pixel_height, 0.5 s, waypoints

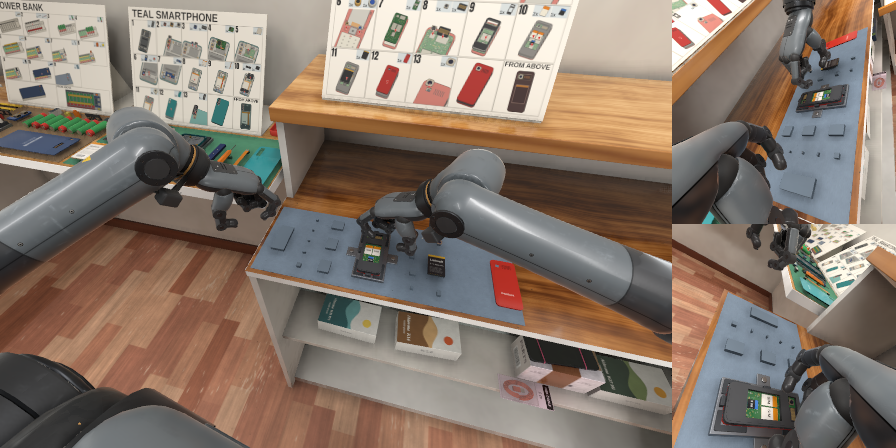R 101 447 392, 0 100 0, -76 0 65, 27, tips 18 16 108, 27 76 109, 6 44 75, -13 40 66. L -165 398 402, 0 100 0, -86 0 -52, 25, tips 17 -18 108, 27 -75 109, 6 -44 75, -13 -40 67. Base. Camera 506, 0 71 70, 100 0 0

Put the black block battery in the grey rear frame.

R431254034500467500493t500505499i500494499m500501500r500500501 L249220108t500500500i500500500m500500500r500500500 B500500500
